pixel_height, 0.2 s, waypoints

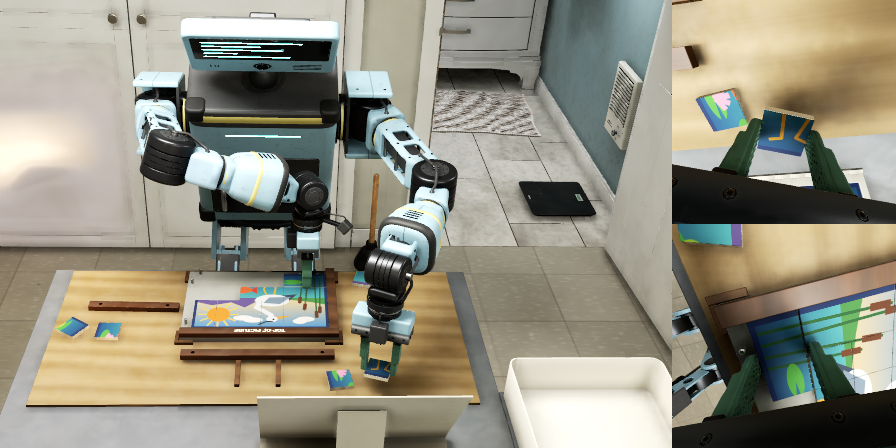R -22 1133 1557, 0 99 -14, 5 -14 -99, 52. L 127 1111 1244, -2 99 -12, 96 -2 -29, 47. Base. Camera 1173, 2 54 84, 100 -4 0

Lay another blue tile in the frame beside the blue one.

R303271051500500500500 L373348074502526498496 B500500500
